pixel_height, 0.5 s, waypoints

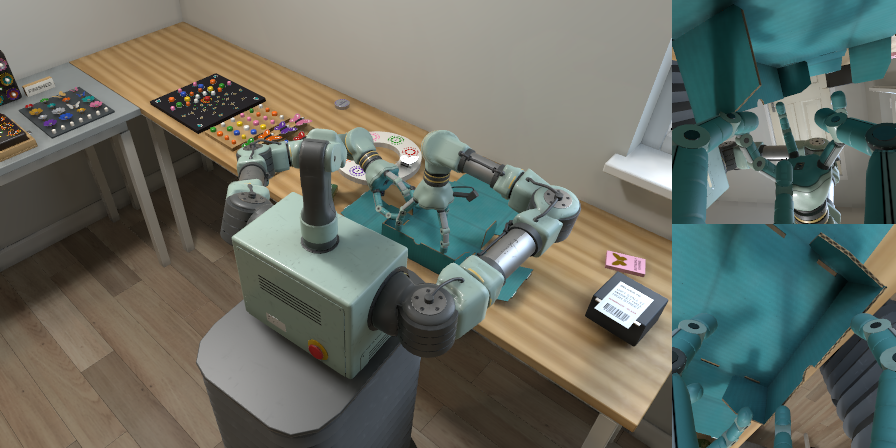R 207 944 1042, -3 100 -3, -63 -4 -78, 132, tips 0 -74 147, 64 37 147, -64 36 147. L 157 929 1115, 52 29 -80, 74 30 60, 61, tips 0 40 147, 30 -18 146, -35 -20 147. Base. Camera 1032, -2 66 75, 100 3 0

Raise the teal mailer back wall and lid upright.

R423251022496500503502t500499499i500501500m499502500 L405207098501500499509i516502501m500500500 B500500500
